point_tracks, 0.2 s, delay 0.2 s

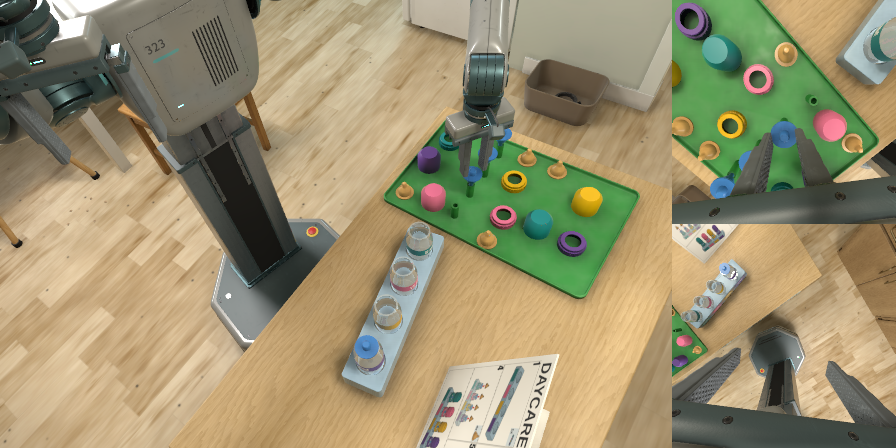R -310 -113 682, 15 55 82, -98 22 3, 128. L 309 -129 1117, 14 55 82, -94 33 -6, 34. Base. Camera 998, -14 -55 -82
0: (56.7, 70.2, 0.584)
1: (161.7, 128.4, 0.680)
2: (58.0, 152.5, 0.685)
10: (477.4, 128.1, 1.018)
11: (461.3, 169.7, 1.115)
12: (483.5, 162.0, 1.118)
base: (0.000, 0.000, 0.000)

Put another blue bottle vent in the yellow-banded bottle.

0: (56.7, 70.3, 0.584)
1: (161.6, 128.5, 0.680)
2: (58.0, 152.6, 0.684)
10: (476.8, 131.4, 1.025)
11: (460.9, 172.4, 1.122)
12: (483.0, 164.7, 1.125)
